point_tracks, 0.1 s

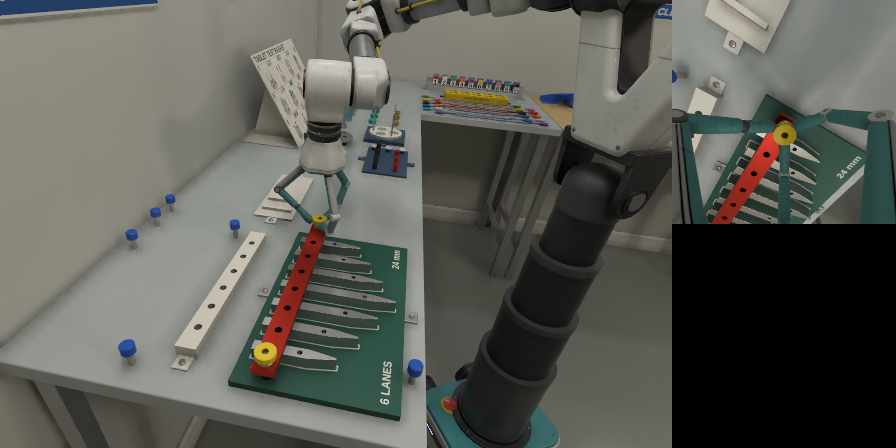R -35 18 790, -7 84 54, 98 14 -10, 24, tips 0 -18 167, 17 9 167, -15 9 166. Base. Camera 473, 7 -84 -54
0: (320.6, 178.5, 0.726)
1: (307.2, 230.1, 0.792)
2: (328.4, 233.2, 0.788)
3: (0.000, -0.018, 0.167)
4: (0.017, 0.009, 0.167)
5: (-0.015, 0.009, 0.166)
base: (0.000, 0.000, 0.000)

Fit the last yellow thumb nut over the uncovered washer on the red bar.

0: (320.7, 179.4, 0.726)
1: (313.0, 229.4, 0.799)
2: (323.0, 235.6, 0.782)
3: (0.000, -0.012, 0.164)
4: (0.009, 0.005, 0.163)
5: (-0.007, 0.004, 0.162)
